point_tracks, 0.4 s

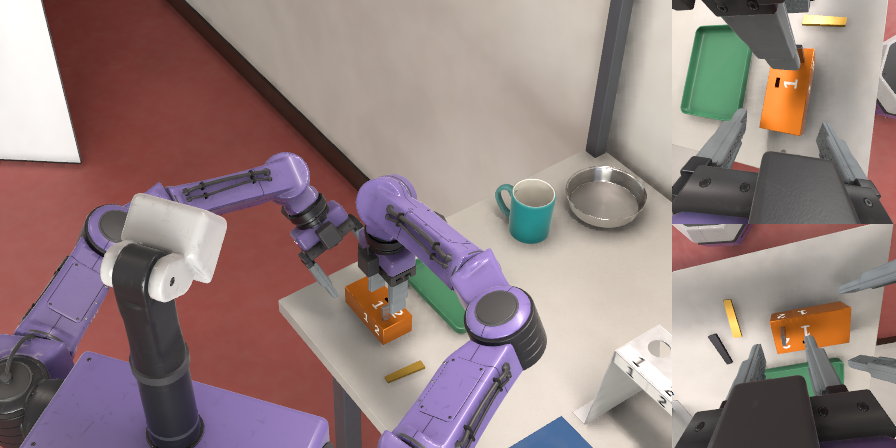R 84 115 1845, 3 71 70, -54 -58 61, 49. L 29 83 1927, 54 76 37, -78 61 -11, 86. Camera 1472, -3 -72 -70
0: (385.8, 241.6, 1.761)
1: (397.6, 305.7, 1.824)
2: (374.0, 279.8, 1.867)
10: (313.9, 218.6, 1.882)
11: (327.9, 290.5, 1.921)
12: (376.1, 252.4, 1.933)

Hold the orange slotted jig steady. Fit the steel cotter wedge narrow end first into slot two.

0: (385.8, 224.9, 1.736)
1: (397.8, 290.6, 1.799)
2: (373.9, 264.7, 1.841)
10: (302.6, 201.3, 1.866)
11: (316.8, 274.3, 1.905)
12: (365.6, 236.0, 1.916)
